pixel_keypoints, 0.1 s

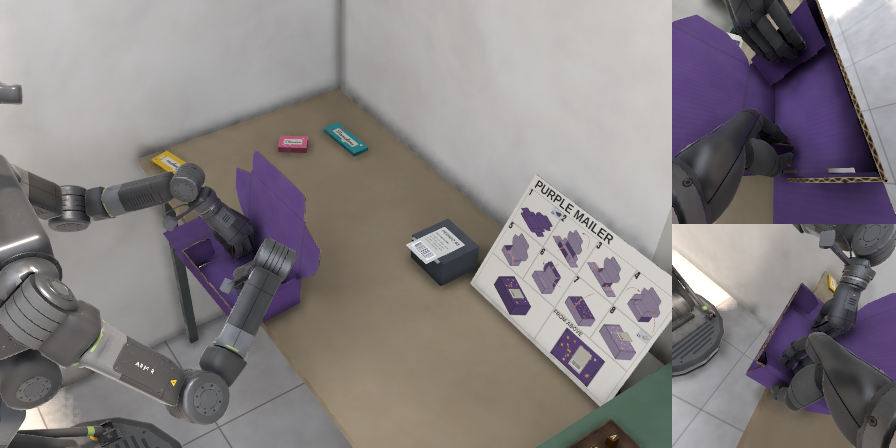R -183 177 1797, 6 78 63, -58 -48 65, 31, tips 15 26 123, 21 71 125, 4 73 124, -13 70 122, -28 72 109. L -239 73 1963, 9 61 79, -85 -36 38, 0, tips 15 -37 124, 21 -50 124, 5 -50 124, -12 -48 121, -27 -50 109. Base. Camera 2166, 0 -74 -67

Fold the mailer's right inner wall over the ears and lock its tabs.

R411567507423635508415622502t504533487i499482495m500490497r500497499l500501500 L391509508395550508404557507t502482494i500506498m500501500r500500500l500499500 B500500500
